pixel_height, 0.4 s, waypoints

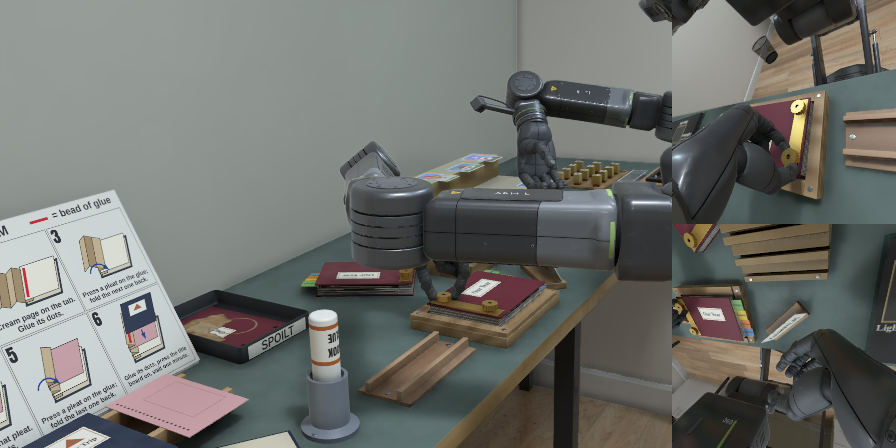R 364 315 1407, 16 12 -98, -14 99 10, 26, tips 16 26 125, 21 67 126, 4 67 125, -12 68 121, -27 69 110. L 142 437 1160, 0 100 1, -100 0 3, 9, tips 15 -30 124, 16 -63 125, 7 -45 63, -10 -43 56, -22 -42 51. Base. Camera 495, -2 26 96, 100 6 0

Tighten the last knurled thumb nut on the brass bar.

R546173181i500500500m500500500r500500500l500500500 L443290059500598502491t500489497i501511497m500500500r500500500l500500500 B500500500
